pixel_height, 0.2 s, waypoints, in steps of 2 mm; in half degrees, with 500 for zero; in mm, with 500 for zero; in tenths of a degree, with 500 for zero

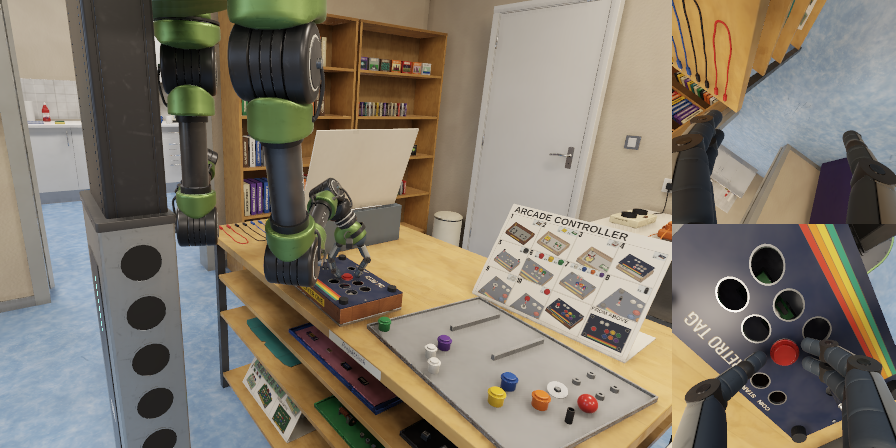R 53 488 1130, -1 100 1, -100 -1 -2, 38, tips 0 -28 146, 12 27 147, -12 27 147. L -484 425 1406, -17 83 53, -50 39 -78, 126, tips 0 75 145, 12 -74 147, -12 -74 147. Base. Camera 1366, 1 29 96, 100 -4 0

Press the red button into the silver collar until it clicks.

R346267445500500501501t500499500i500499500m500499500 L189216470500500500500 B500500500
